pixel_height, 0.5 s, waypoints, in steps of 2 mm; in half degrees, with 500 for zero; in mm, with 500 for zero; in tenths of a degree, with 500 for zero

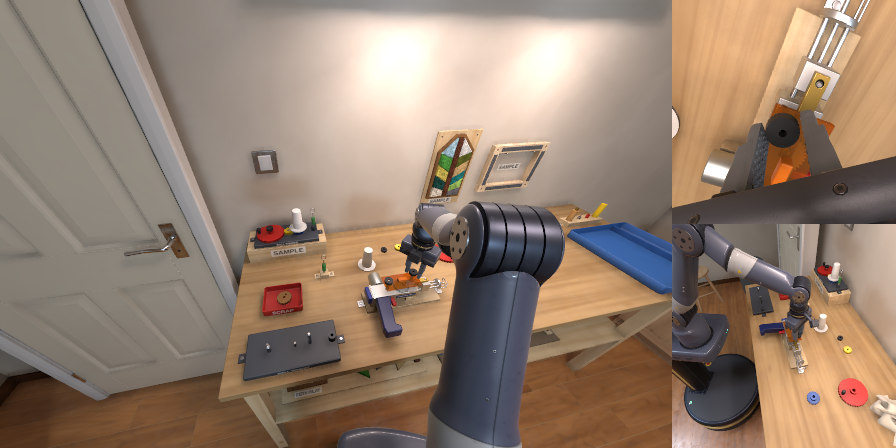R 259 570 507, 0 100 0, 76 0 -65, 31. Base. Camera 1501, 0 59 81, 100 0 0

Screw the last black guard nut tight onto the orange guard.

R413270466500465500469
